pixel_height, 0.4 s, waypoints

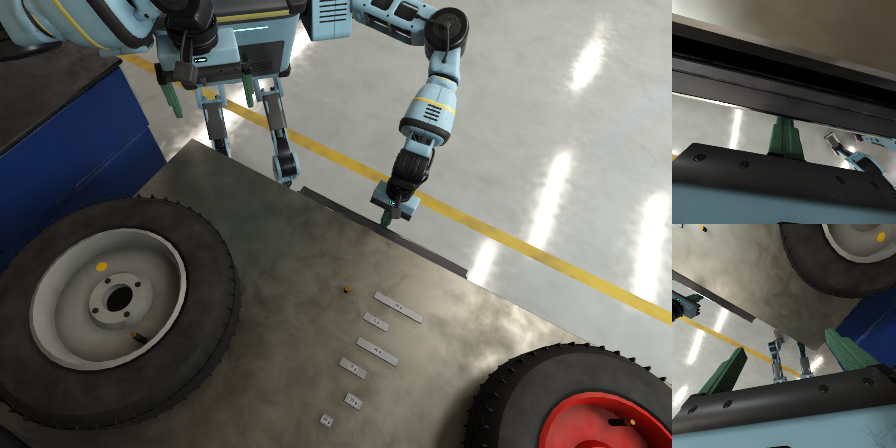R -177 480 490, 0 100 0, -96 0 -28, 110. L 194 879 481, -12 97 -21, -88 0 48, 0. Camera 974, 6 88 48, 100 -7 0

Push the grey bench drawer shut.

R213103493 L377235096500500499500
